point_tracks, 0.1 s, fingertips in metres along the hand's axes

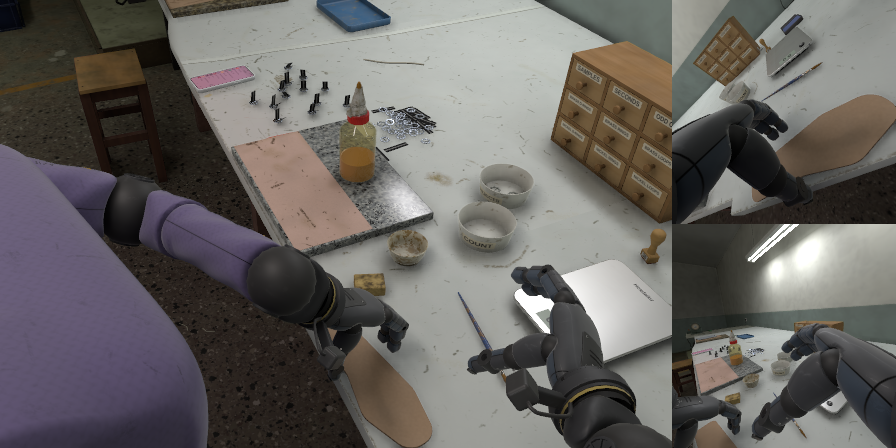R 166 96 618, -49 3 87, 57 -75 34, 83, tips 17 -11 104, 26 92 107, 7 92 107. L 34 164 792, 0 76 65, -81 38 -45, 71, tips 17 3 106, 26 -84 107, 7 -84 107. Camera 666, 0 -76 -64
0: (610.1, 337.0, 0.513)
1: (478.4, 364.0, 0.600)
2: (528.4, 280.5, 0.635)
3 thumb: (0.017, -0.011, 0.104)
4 index: (0.026, 0.092, 0.107)
5 middle: (0.007, 0.092, 0.107)
10: (364.3, 286.8, 0.714)
11: (332.3, 370.8, 0.771)
12: (389.5, 336.5, 0.812)
13 thumb: (0.017, 0.003, 0.106)
14 index: (0.026, -0.084, 0.107)
15 middle: (0.007, -0.084, 0.107)

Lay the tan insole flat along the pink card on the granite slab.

0: (609.7, 336.7, 0.513)
1: (478.1, 363.8, 0.600)
2: (528.1, 280.3, 0.635)
10: (363.4, 290.7, 0.717)
11: (331.6, 374.2, 0.774)
12: (388.7, 339.8, 0.815)
13 thumb: (0.017, 0.004, 0.105)
